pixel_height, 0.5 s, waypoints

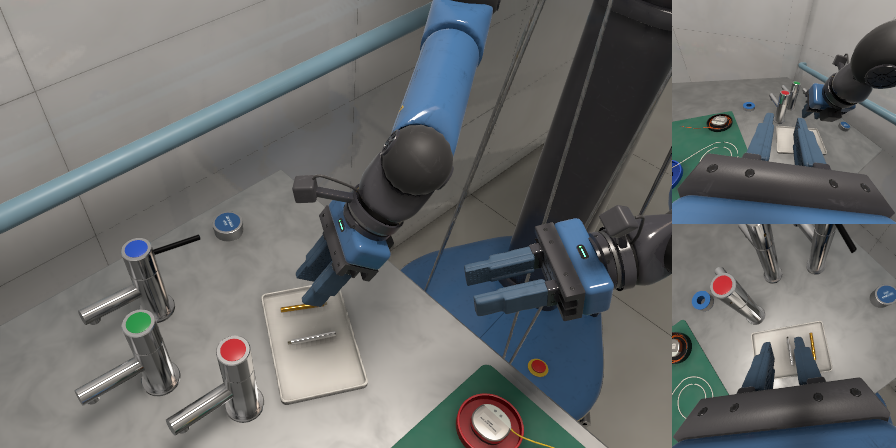R -22 638 470, -52 85 -12, -23 0 97, 30. L 164 543 396, -96 24 -11, -12 0 99, 30. Camera 777, 1 74 67, 100 -1 0

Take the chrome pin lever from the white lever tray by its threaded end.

R308314071500500500500 L470318174500500500500
